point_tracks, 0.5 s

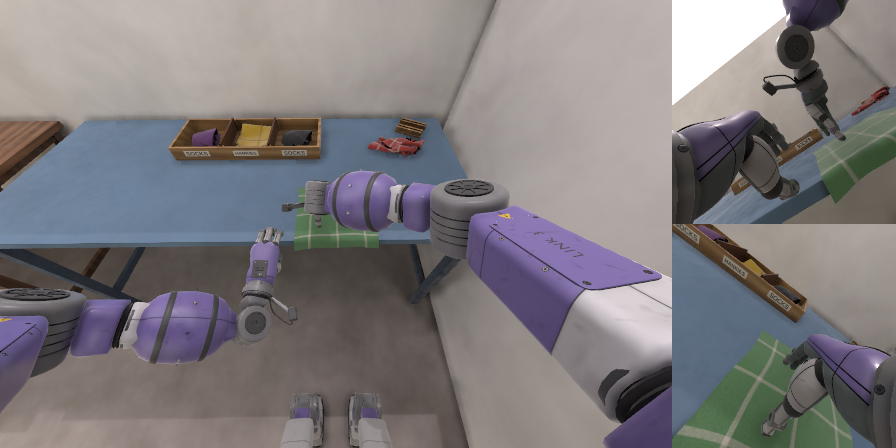R -54 -45 721, 0 52 85, -3 -85 52, 88, tips 15 -3 126, 21 100 126, 4 100 126, -13 98 121. L -157 60 618, 1 -24 97, 0 97 24, 46, tips 14 -16 124, 21 -77 125, 4 -77 125, -13 -78 121. Base. Head 0 54. Camera 601, 0 -59 -81
0: (315.4, 184.1, 0.619)
1: (317.9, 223.4, 0.693)
2: (318.2, 196.0, 0.749)
3: (0.015, -0.003, 0.126)
4: (0.021, 0.100, 0.126)
5: (0.004, 0.100, 0.126)
6: (-0.013, 0.098, 0.121)
10: (264.3, 262.7, 0.501)
11: (278.6, 255.8, 0.626)
12: (277.3, 233.2, 0.610)
13: (0.014, -0.016, 0.124)
14: (0.021, -0.077, 0.125)
15: (0.004, -0.077, 0.125)
16: (-0.013, -0.078, 0.121)
base: (0.000, 0.000, 0.000)
head: (-0.001, 0.943)

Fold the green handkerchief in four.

0: (338.9, 198.1, 0.572)
1: (338.7, 230.1, 0.671)
2: (337.7, 198.7, 0.702)
3: (0.015, -0.002, 0.125)
4: (0.021, 0.095, 0.125)
5: (0.004, 0.094, 0.125)
6: (-0.013, 0.095, 0.121)
10: (267.2, 261.9, 0.504)
11: (280.9, 255.3, 0.628)
12: (279.6, 232.6, 0.612)
13: (0.015, -0.016, 0.124)
16: (-0.013, -0.078, 0.122)
head: (-0.002, 0.942)
